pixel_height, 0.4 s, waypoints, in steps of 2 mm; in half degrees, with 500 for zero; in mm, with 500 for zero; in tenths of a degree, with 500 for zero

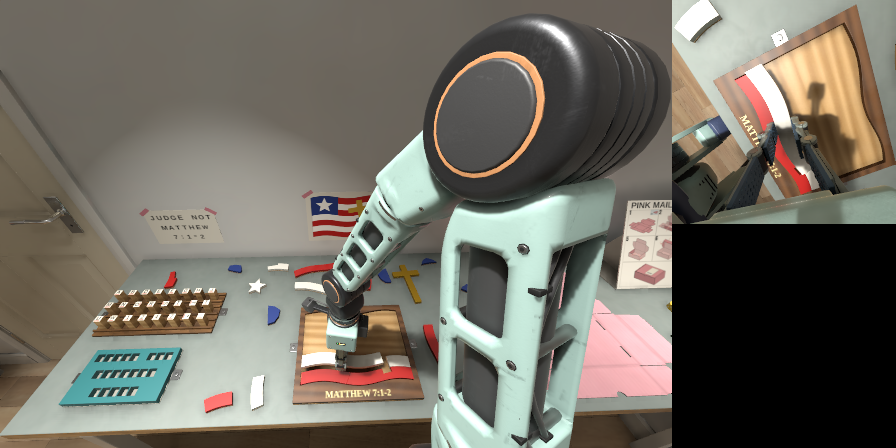R 15 631 292, -1 100 0, 14 0 99, 26. Base. Camera 1491, 0 60 80, 100 0 0

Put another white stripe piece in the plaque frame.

R342356428500499500491 B500500500
